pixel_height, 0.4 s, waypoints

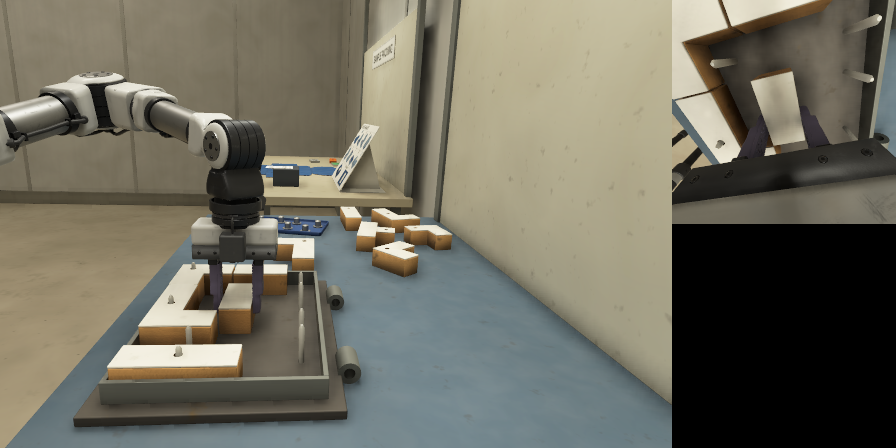R -132 270 577, 0 100 0, 100 0 8, 43. Base. Camera 316, 1 25 97, 100 -3 0

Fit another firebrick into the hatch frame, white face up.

R237302046500500500515 B500500500
